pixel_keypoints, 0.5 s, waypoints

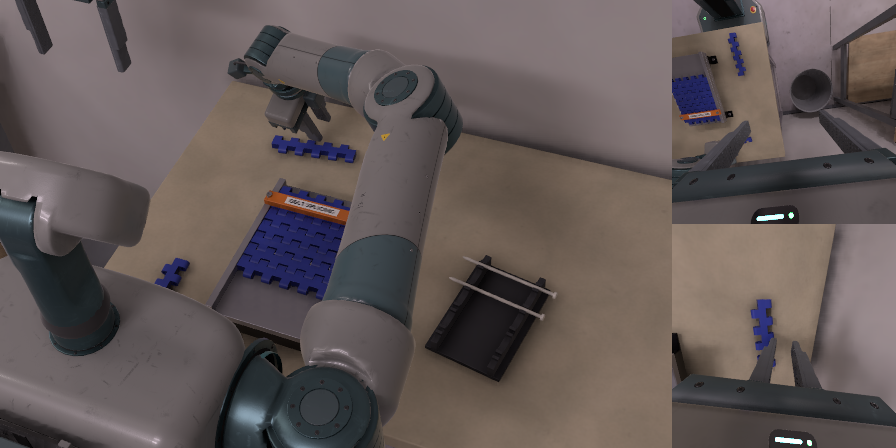R -31 -172 1686, 24 32 92, 38 -90 21, 28. L -377 -256 1437, 8 64 76, -92 -24 30, 128. Base. Camera 1215, -8 -64 -76

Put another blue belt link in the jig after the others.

R460279500458380478478336498 L224146500207229500290257500 B500500500
